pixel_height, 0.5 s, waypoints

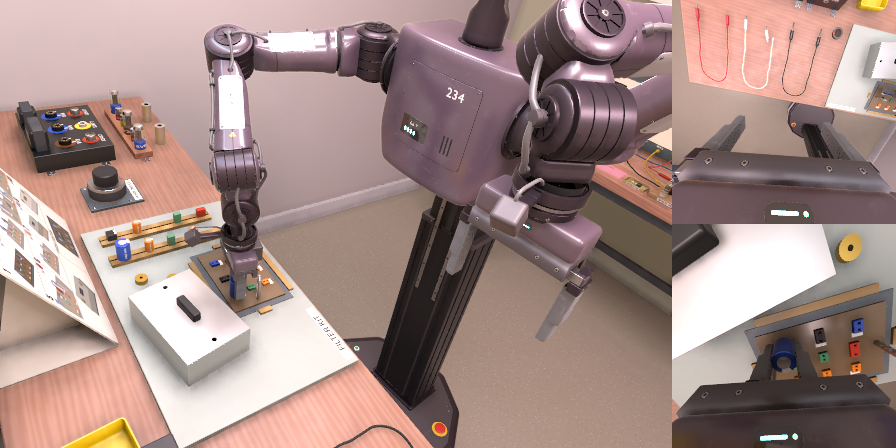R -100 745 755, 0 100 0, -40 0 91, 28. L 235 360 398, 0 100 0, -66 0 75, 110. Base. Camera 789, 8 59 80, 99 -14 0

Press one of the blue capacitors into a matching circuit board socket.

R236290032500500500472 L498293428500500500500 B500500500
